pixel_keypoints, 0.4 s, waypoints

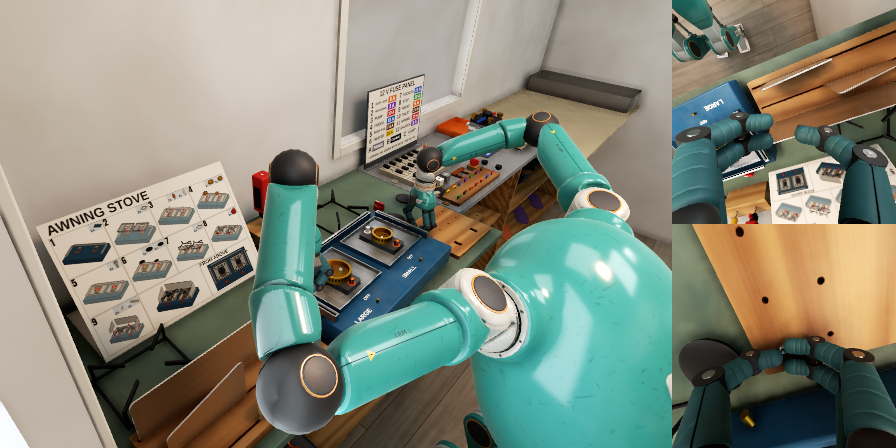R 245 18 1334, -5 83 55, 55 49 -68, 0, tips 0 -10 130, 12 8 131, -12 7 130. L -72 122 767, -5 83 55, -90 20 -38, 20, tips 0 19 129, 12 -18 131, -12 -18 131. Base. Camera 752, 5 -83 -55

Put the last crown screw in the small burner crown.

R585453497578504495580506500t500502499i500498499m500500500 L458519500446607499470596501t500500500i500500500m500500500 B500499500
